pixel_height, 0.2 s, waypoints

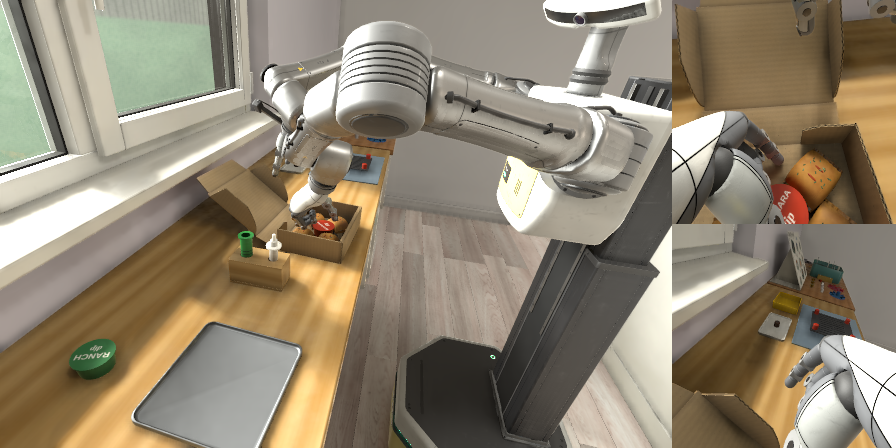R -128 325 910, -32 94 11, 28 -1 96, 52, tips 11 4 134, 16 99 135, 7 47 80, -11 44 71. L -18 431 797, 36 83 41, 92 -39 -2, 52, tips 11 -4 134, 16 -98 136, 6 -47 81, -11 -43 71. Base. Camera 468, 4 48 88, 100 -7 0

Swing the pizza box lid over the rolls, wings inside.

R281164143500500500501t500499500i500499500m500500500r500500500 L317221032500500498504t500500500i499492499m500500499r500500500 B500500500
